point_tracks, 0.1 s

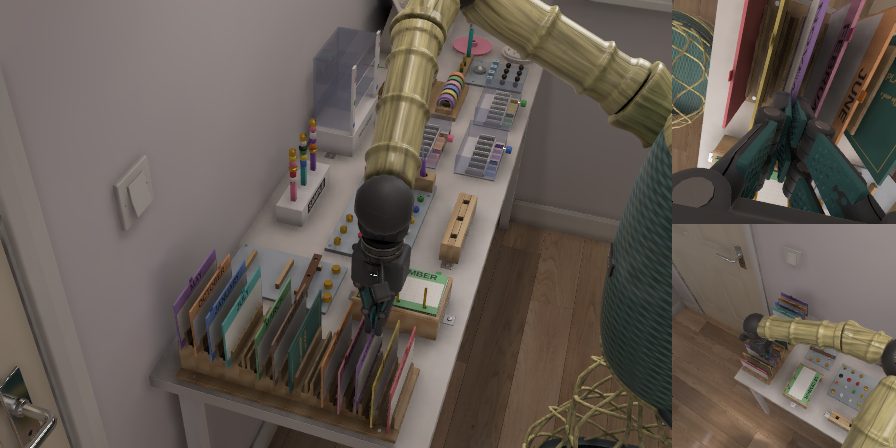R 67 151 1287, -1 77 63, -95 -21 25, 2. Base. Camera 1091, 1 -77 -64
0: (380.0, 261.1, 1.211)
1: (383.2, 317.8, 1.284)
2: (370.1, 314.5, 1.289)
base: (0.000, 0.000, 0.000)

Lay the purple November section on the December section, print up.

0: (381.6, 236.1, 1.181)
1: (384.0, 296.0, 1.253)
2: (371.9, 293.0, 1.258)
